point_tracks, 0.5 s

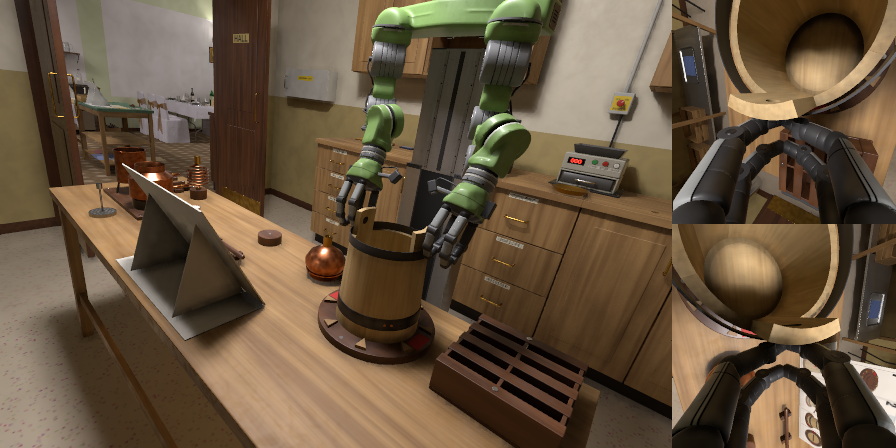R 34 -4 796, -32 94 -6, -57 -25 -79, 0, tips 17 -3 145, 18 6 145, -18 3 145, -18 -6 145. L 196 64 658, -46 88 6, 57 25 79, 0, tips 18 3 145, 18 -6 145, -18 -4 146, -18 4 145. Base. Camera 484, 11 -93 -35
0: (365.9, 172.9, 0.804)
1: (351.8, 222.1, 0.804)
2: (347.2, 220.0, 0.789)
3: (0.017, -0.003, 0.145)
4: (0.018, 0.006, 0.145)
5: (-0.018, 0.003, 0.145)
6: (-0.018, -0.006, 0.145)
10: (467.2, 200.7, 0.651)
11: (438.6, 257.0, 0.666)
12: (435.2, 255.2, 0.650)
13: (0.018, 0.003, 0.145)
14: (0.018, -0.006, 0.145)
15: (-0.018, -0.004, 0.146)
16: (-0.018, 0.004, 0.145)
base: (0.000, 0.000, 0.000)

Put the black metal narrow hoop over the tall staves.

0: (364.3, 185.0, 0.814)
1: (351.6, 234.0, 0.812)
2: (347.0, 232.0, 0.796)
3: (0.019, 0.028, 0.123)
4: (0.018, -0.038, 0.109)
5: (-0.018, -0.041, 0.108)
6: (-0.018, 0.037, 0.110)
10: (461.2, 212.1, 0.664)
11: (434.1, 267.5, 0.677)
12: (430.5, 266.0, 0.662)
13: (0.019, -0.028, 0.122)
14: (0.018, 0.038, 0.108)
15: (-0.018, 0.040, 0.108)
16: (-0.018, -0.039, 0.108)
